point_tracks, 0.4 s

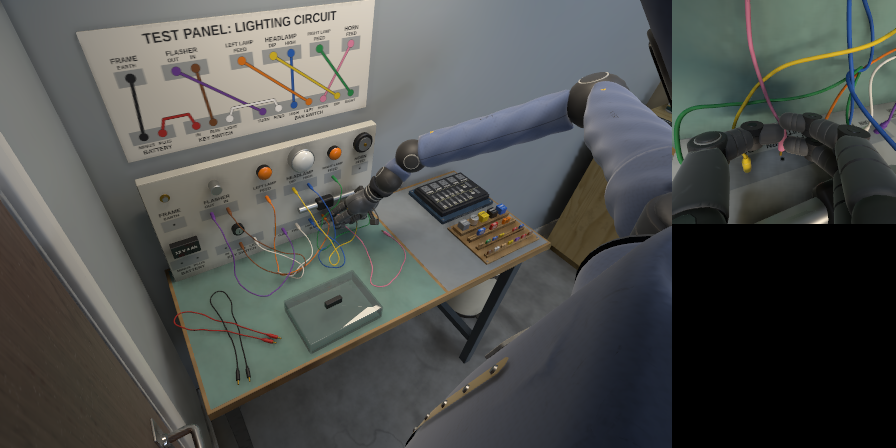R 15 -5 1275, -52 47 72, -78 7 -62, 0, tips 0 -11 158, 15 4 161, -15 10 160. Base. Camera 912, 3 -74 -68
0: (359.8, 203.6, 1.189)
1: (341.8, 221.4, 1.281)
2: (337.2, 221.8, 1.269)
3: (0.000, -0.011, 0.158)
4: (0.015, 0.004, 0.161)
5: (-0.015, 0.010, 0.160)
base: (0.000, 0.000, 0.000)

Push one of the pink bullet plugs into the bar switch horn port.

0: (360.2, 203.9, 1.188)
1: (342.2, 221.9, 1.280)
2: (337.6, 222.3, 1.268)
3: (0.000, 0.006, 0.147)
4: (0.015, -0.011, 0.151)
5: (-0.015, -0.005, 0.152)
